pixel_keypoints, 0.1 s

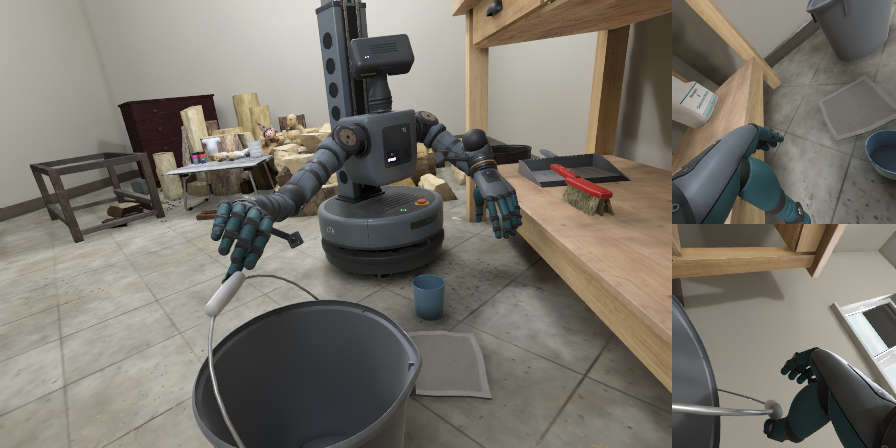R -125 63 446, -12 70 -70, 49 -57 -66, 66, tips 15 7 125, 21 87 126, 4 88 125, -12 88 122, -27 90 109. L 379 4 876, 15 93 32, -7 -32 95, 96, tips 15 12 123, 21 -106 124, 4 -106 125, -13 -107 122, -28 -104 102. Camera 569, -12 -94 -32

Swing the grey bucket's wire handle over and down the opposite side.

R435472490398588482428547497t501501500m500500500r500500500l500500500
